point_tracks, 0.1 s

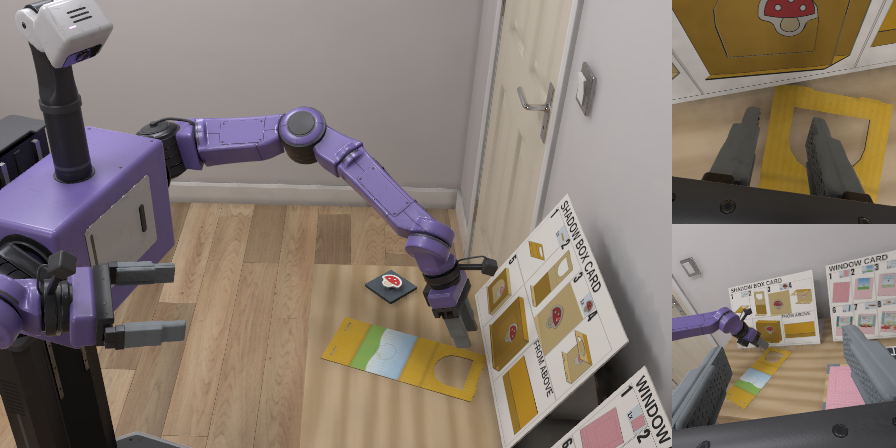R -213 99 1011, 94 -2 34, 28 64 -72, 94. L 248 208 1501, 37 85 38, -37 51 -77, 40. Base. Camera 1863, 2 -83 -56
0: (70.5, 305.4, 0.969)
1: (163.6, 269.7, 1.052)
2: (174.9, 332.7, 0.970)
10: (444.6, 280.8, 1.455)
11: (460.8, 342.2, 1.478)
12: (468.6, 322.5, 1.525)
base: (0.000, 0.000, 0.000)

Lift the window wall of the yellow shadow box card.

0: (70.7, 305.2, 0.970)
1: (163.7, 269.6, 1.052)
2: (175.0, 332.5, 0.970)
10: (445.7, 294.8, 1.473)
11: (462.7, 354.2, 1.497)
12: (469.4, 336.5, 1.539)
